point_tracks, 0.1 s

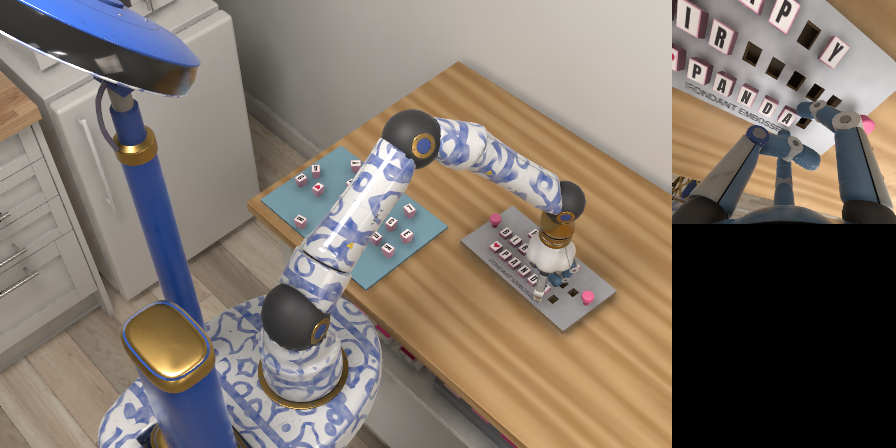R 407 115 1809, 3 61 79, 61 61 -50, 37, tips 0 29 102, 22 12 147, -23 13 148. Base. Camera 1513, -5 -64 -76
0: (551.4, 245.3, 1.714)
1: (531.6, 272.1, 1.824)
2: (552.8, 291.0, 1.795)
3: (0.000, 0.029, 0.102)
4: (0.022, 0.012, 0.147)
5: (-0.023, 0.013, 0.148)
base: (0.000, 0.000, 0.000)

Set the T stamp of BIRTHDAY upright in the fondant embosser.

0: (551.9, 243.3, 1.710)
1: (532.2, 270.6, 1.819)
2: (553.0, 289.0, 1.791)
3: (0.000, 0.028, 0.102)
5: (-0.022, 0.012, 0.147)
